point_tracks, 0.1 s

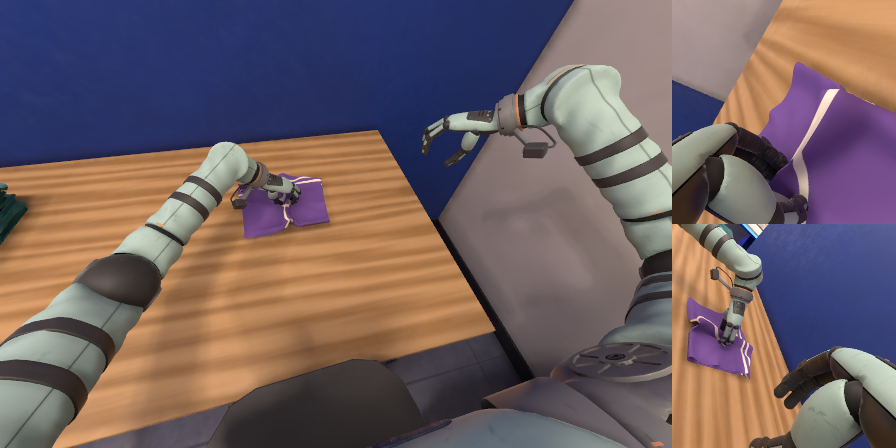R 211 -144 489, -25 48 84, -84 -53 6, 38, tips 13 14 105, 18 65 105, 3 65 105. L -145 -63 671, -8 44 90, -96 19 -18, 18, tips 14 -29 101, 17 -60 104, 3 -60 104. Base. Head -15 45. Camera 1339, 4 -60 -80
0: (481.1, 100.9, 0.388)
1: (449.0, 161.1, 0.488)
2: (424.6, 146.6, 0.491)
3: (0.013, 0.014, 0.105)
4: (0.018, 0.065, 0.105)
5: (0.003, 0.065, 0.105)
10: (278.4, 174.9, 0.563)
11: (277.1, 202.2, 0.667)
12: (290.7, 199.8, 0.674)
13: (0.014, -0.029, 0.101)
14: (0.017, -0.060, 0.104)
15: (0.003, -0.060, 0.104)
base: (0.000, 0.000, 0.000)
head: (-0.262, 0.786)

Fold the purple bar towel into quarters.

0: (481.0, 100.9, 0.388)
1: (448.8, 161.0, 0.488)
2: (424.6, 146.6, 0.491)
10: (278.5, 175.4, 0.565)
11: (278.0, 202.4, 0.669)
12: (289.6, 200.4, 0.675)
13: (0.014, -0.029, 0.102)
14: (0.017, -0.057, 0.104)
15: (0.003, -0.058, 0.104)
head: (-0.260, 0.785)
